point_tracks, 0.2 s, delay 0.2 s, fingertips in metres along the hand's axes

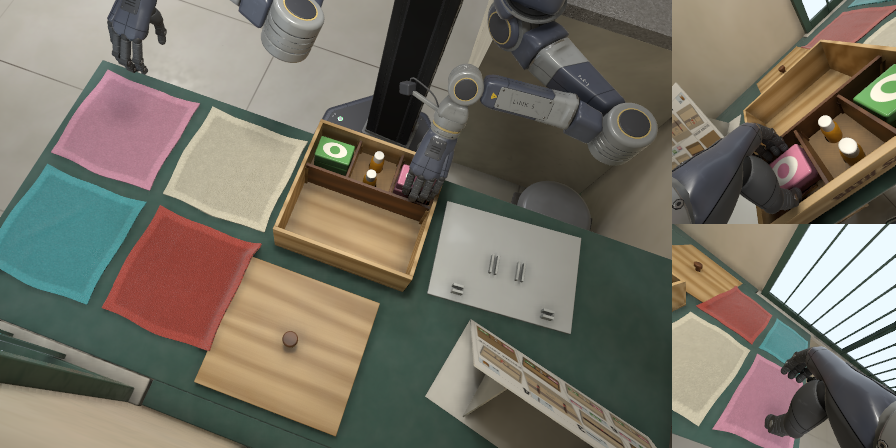R -367 -339 1056, -7 35 93, -40 85 -35, 62, tips 15 8 125, 21 85 125, 4 86 125, -12 86 122, -28 89 109. L 173 -100 1163, -6 36 93, 40 -85 35, 56, tips 15 -12 124, 21 -82 125, 4 -84 125, -13 -83 122, -28 -84 109. Base. Camera 1130, 7 -36 -93
0: (132.7, 7.8, 0.944)
1: (160.9, 37.0, 1.070)
2: (139.1, 67.4, 1.042)
3 thumb: (0.015, 0.008, 0.125)
4 index: (0.021, 0.085, 0.125)
5 middle: (0.004, 0.086, 0.125)
6 ring: (-0.012, 0.086, 0.122)
7 little: (-0.028, 0.089, 0.109)
10: (426.4, 150.6, 1.051)
11: (420.2, 163.1, 1.176)
12: (408.0, 191.6, 1.149)
13 thumb: (0.015, -0.012, 0.124)
14 index: (0.021, -0.082, 0.125)
15 middle: (0.004, -0.084, 0.125)
16 ring: (-0.013, -0.083, 0.122)
17 little: (-0.028, -0.084, 0.109)
base: (0.000, 0.000, 0.000)

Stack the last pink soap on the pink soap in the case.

0: (132.7, 7.9, 0.944)
1: (160.9, 37.1, 1.071)
2: (138.9, 67.6, 1.042)
4 index: (0.021, 0.085, 0.126)
7 little: (-0.028, 0.090, 0.109)
10: (429.0, 145.4, 1.029)
11: (423.0, 157.3, 1.155)
12: (409.5, 188.7, 1.126)
13 thumb: (0.015, -0.009, 0.124)
14 index: (0.021, -0.083, 0.125)
15 middle: (0.003, -0.091, 0.126)
